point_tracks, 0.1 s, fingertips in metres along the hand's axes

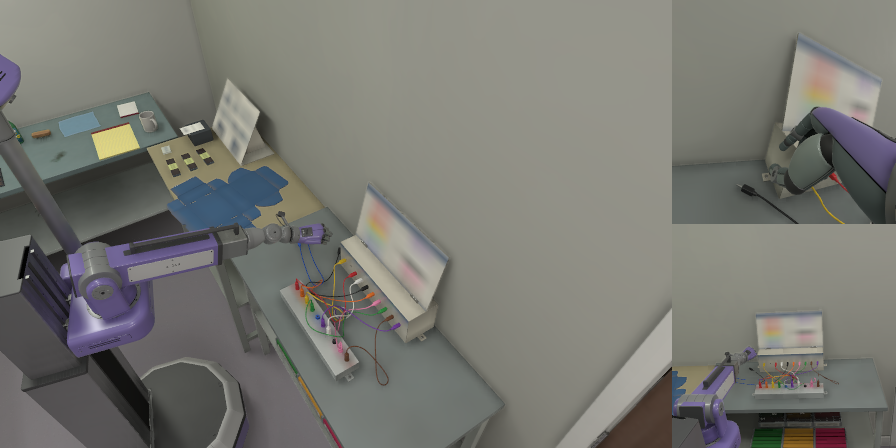R -40 42 1736, 45 25 86, 88 -26 -39, 8, tips 15 28 122, 15 66 123, 7 37 86, -8 31 78, -19 32 70. Base. Camera 1392, -3 -71 -70
0: (308.6, 226.4, 1.633)
1: (321.2, 234.9, 1.741)
2: (327.7, 233.0, 1.730)
3 thumb: (0.015, 0.028, 0.122)
4 index: (0.015, 0.066, 0.123)
5 middle: (0.007, 0.037, 0.086)
6 ring: (-0.008, 0.031, 0.078)
7 little: (-0.019, 0.032, 0.070)
base: (0.000, 0.000, 0.000)

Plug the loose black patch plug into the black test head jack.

0: (314.9, 226.8, 1.664)
1: (325.1, 233.4, 1.776)
2: (331.7, 233.9, 1.764)
5 middle: (0.007, 0.036, 0.086)
7 little: (-0.018, 0.032, 0.071)
base: (0.000, 0.000, 0.001)
